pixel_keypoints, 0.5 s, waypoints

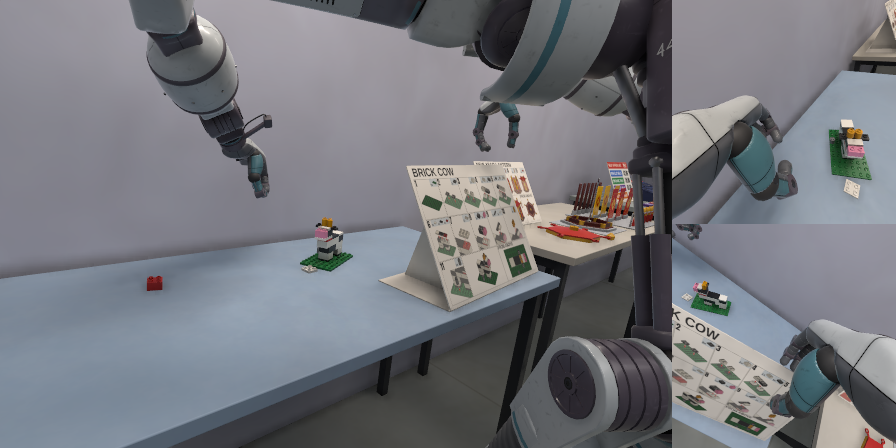R 458 -230 1168, 6 100 8, -66 -2 75, 56, tips 21 20 153, 30 96 155, 5 97 154. L -190 -75 1097, 24 93 28, 5 28 -96, 20, tips 24 -30 133, 25 -87 135, 9 -54 92. Base. Camera 394, 9 -97 -24

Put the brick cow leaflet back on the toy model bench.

R616312500631373498605379502t500500500i500500500m500499500 L362381366380458379377451387t500500500i500500500m500500499 B500500500
